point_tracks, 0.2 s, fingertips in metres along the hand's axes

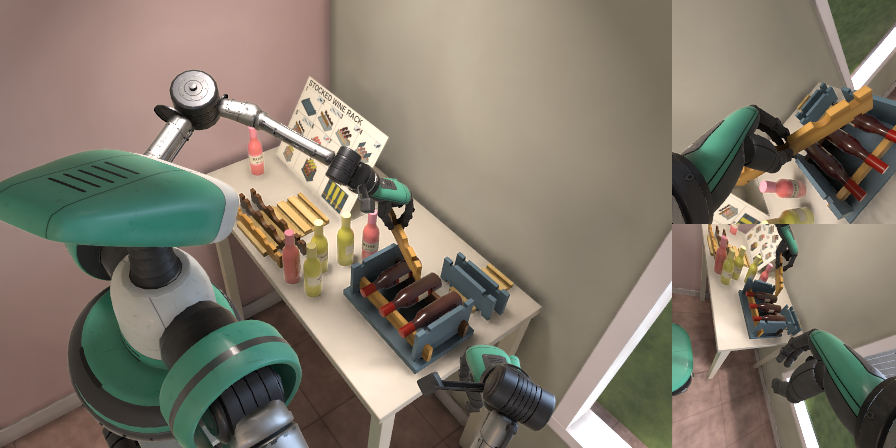R 213 268 834, -1 71 71, 13 -70 70, 25, tips 15 27 124, 24 67 125, 6 67 125, -10 40 66, -22 39 59. L 137 0 1206, 9 68 73, -96 25 -11, 6, tips 14 -37 124, 23 -57 126, 5 -57 125, -9 -41 59, -20 -38 54. Base. Camera 1093, 1 -71 -70
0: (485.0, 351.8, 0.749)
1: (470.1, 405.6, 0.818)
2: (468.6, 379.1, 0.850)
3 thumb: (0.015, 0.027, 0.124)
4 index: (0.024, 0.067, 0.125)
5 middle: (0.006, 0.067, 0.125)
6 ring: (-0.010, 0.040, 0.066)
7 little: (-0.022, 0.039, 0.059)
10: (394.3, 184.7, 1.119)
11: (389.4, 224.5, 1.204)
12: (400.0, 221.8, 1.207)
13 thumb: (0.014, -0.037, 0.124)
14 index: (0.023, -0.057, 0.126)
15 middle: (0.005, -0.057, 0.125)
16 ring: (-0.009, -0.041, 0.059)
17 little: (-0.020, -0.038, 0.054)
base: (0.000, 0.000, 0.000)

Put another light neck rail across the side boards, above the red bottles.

0: (484.7, 351.3, 0.750)
1: (469.9, 405.2, 0.819)
2: (468.3, 378.7, 0.851)
3 thumb: (0.015, 0.026, 0.124)
4 index: (0.023, 0.067, 0.125)
6 ring: (-0.010, 0.040, 0.065)
7 little: (-0.021, 0.039, 0.059)
10: (394.1, 184.4, 1.119)
11: (390.4, 224.0, 1.205)
12: (398.7, 221.8, 1.207)
13 thumb: (0.018, -0.062, 0.113)
14 index: (0.021, -0.044, 0.120)
15 middle: (0.005, -0.045, 0.119)
16 ring: (-0.010, -0.040, 0.059)
17 little: (-0.020, -0.038, 0.055)
base: (-0.001, 0.000, -0.047)
